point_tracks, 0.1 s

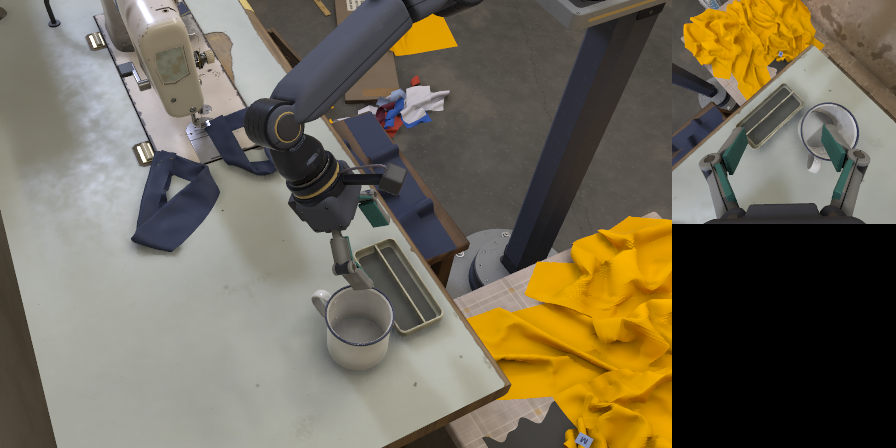R 47 37 851, 50 63 59, -25 76 -60, 90. Camera 812, 1 -61 -79
0: (324.1, 189.7, 0.780)
1: (380.9, 219.3, 0.884)
2: (362.1, 287.3, 0.819)

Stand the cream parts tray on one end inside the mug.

0: (330.6, 192.3, 0.776)
1: (375.6, 216.1, 0.891)
2: (370.3, 285.6, 0.824)
